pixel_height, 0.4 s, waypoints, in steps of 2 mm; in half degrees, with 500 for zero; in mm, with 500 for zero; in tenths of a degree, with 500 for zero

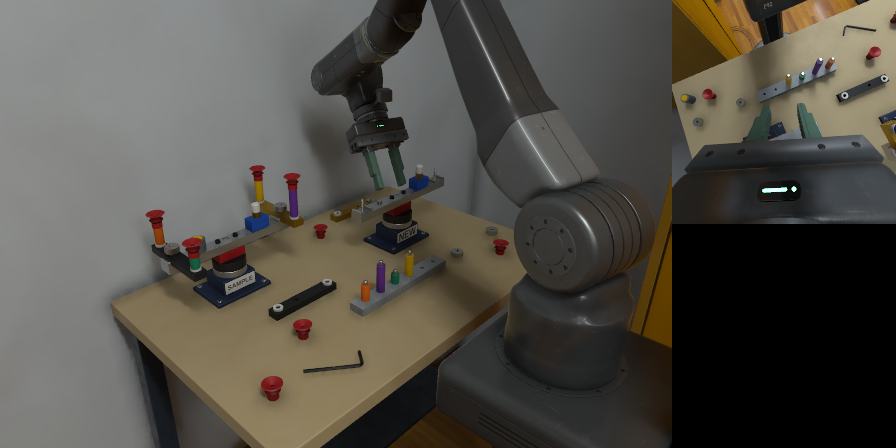R 97 410 1016, 24 81 -54, -91 0 -42, 38. Base. Camera 1380, -1 44 90, 100 2 0

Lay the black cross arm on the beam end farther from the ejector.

R373188484513451510500 B500500500
